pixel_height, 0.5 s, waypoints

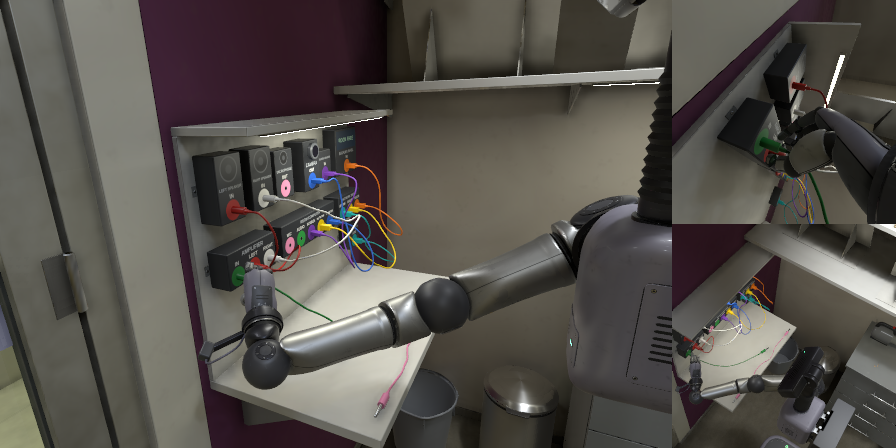R -178 316 688, -36 25 90, 13 -94 31, 13, tips 11 22 104, 13 59 105, 6 36 59, -8 35 52. Base. Camera 534, -1 30 96, 100 4 0

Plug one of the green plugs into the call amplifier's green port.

R254286218502490503499t502500501i500500500m500500503r500500502 B500500500
